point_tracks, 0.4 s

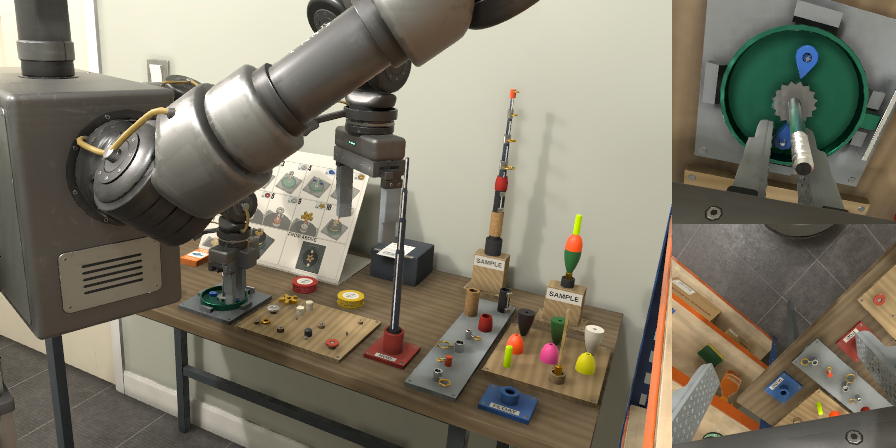R 38 -5 821, -4 95 30, -44 -29 85, 110. L -210 152 1263, -4 95 31, 48 -26 84, 19. Camera 561, 4 -95 -31
0: (368.3, 130.9, 0.784)
1: (387.7, 233.9, 0.766)
2: (341.6, 206.4, 0.876)
10: (233.4, 242.0, 1.225)
11: (240.0, 292.7, 1.279)
12: (228.4, 299.4, 1.246)

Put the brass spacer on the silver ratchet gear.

0: (368.4, 131.0, 0.784)
1: (387.7, 233.9, 0.765)
2: (341.7, 206.4, 0.876)
10: (240.4, 234.5, 1.200)
11: (246.1, 286.3, 1.254)
12: (236.0, 293.4, 1.220)
